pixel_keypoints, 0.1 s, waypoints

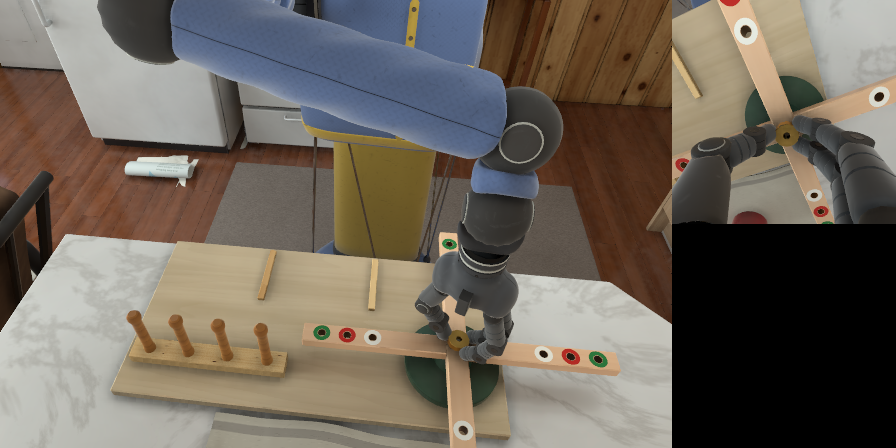R 183 169 752, 1 69 72, 86 37 -36, 18, tips 0 -20 176, 15 19 177, -15 22 178. Base. Camera 764, 0 -69 -72

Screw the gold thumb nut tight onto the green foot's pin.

R635595500615657500623675500t500513495i500491497m500488496 B500500500
